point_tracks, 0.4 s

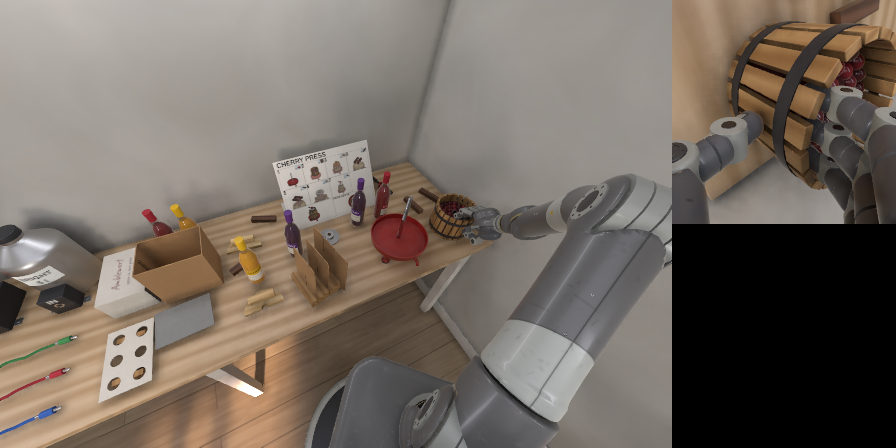R 513 2 970, -13 2 99, -15 -99 0, 29, tips 0 -30 175, 30 22 178, 0 22 178, -30 23 178. Base. Camera 841, 0 -65 -76
0: (487.0, 223.1, 0.851)
1: (465.4, 229.7, 0.970)
2: (463.6, 217.4, 0.970)
3: (0.000, -0.030, 0.175)
4: (0.030, 0.022, 0.178)
5: (0.000, 0.022, 0.178)
6: (-0.030, 0.023, 0.178)
base: (0.000, 0.000, 0.000)

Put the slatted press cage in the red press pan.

0: (487.2, 222.8, 0.850)
1: (465.6, 230.0, 0.969)
2: (463.6, 216.6, 0.969)
4: (0.030, 0.027, 0.178)
5: (0.000, 0.027, 0.178)
6: (-0.030, 0.027, 0.178)
